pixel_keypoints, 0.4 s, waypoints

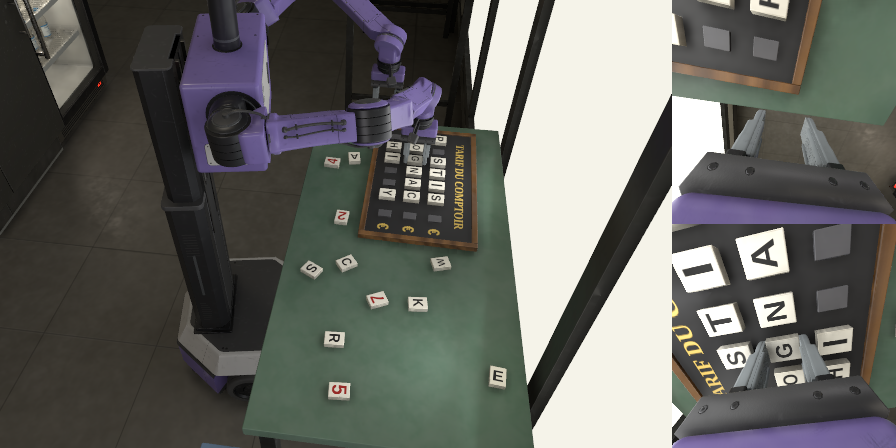R 227 -189 1643, -1 70 72, -99 -12 10, 42. L 152 -366 1755, 0 70 72, -99 -12 11, 51. Base. Camera 1896, 1 -70 -72

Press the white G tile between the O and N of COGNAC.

R582347498592401498564397498 L551268500 B500500500
